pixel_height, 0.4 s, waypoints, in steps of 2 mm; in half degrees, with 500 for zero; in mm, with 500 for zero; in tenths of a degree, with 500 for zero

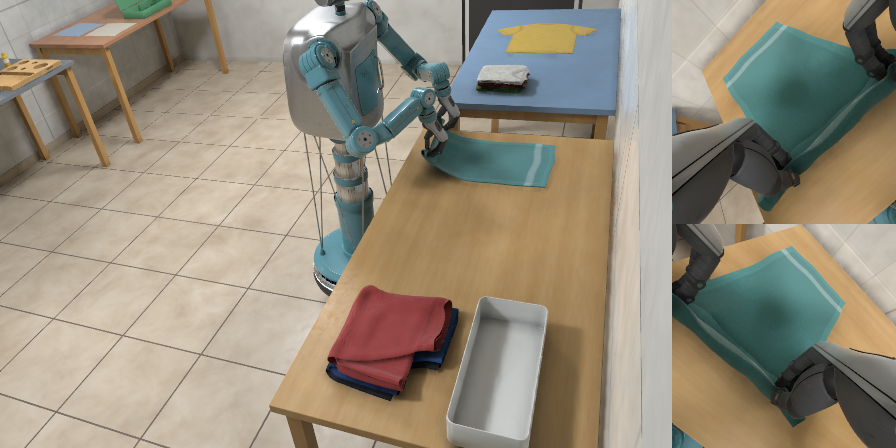R 203 1095 1915, -40 90 17, 83 44 -35, 0, tips 16 41 123, 21 55 125, 3 52 124. L 275 1097 2087, -40 90 16, -83 -43 35, 1, tips 16 -35 125, 21 -50 126, 4 -50 125. Base. Camera 1971, -8 58 81, 99 13 0

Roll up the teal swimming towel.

R429152434512500527501t503528486i499479490m501492496 L441129434512500527499t504463482i498524488m501510494 B500500500
